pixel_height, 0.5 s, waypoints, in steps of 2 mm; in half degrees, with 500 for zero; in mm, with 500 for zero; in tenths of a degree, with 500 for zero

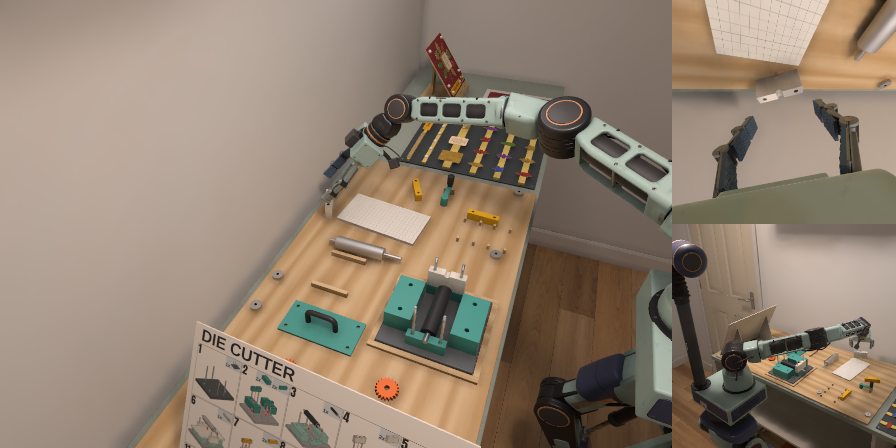R -48 737 1014, -65 76 3, -4 0 -100, 98. Base. Camera 1657, -3 65 76, 100 4 0

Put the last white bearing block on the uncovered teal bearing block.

R329195439 B500500500
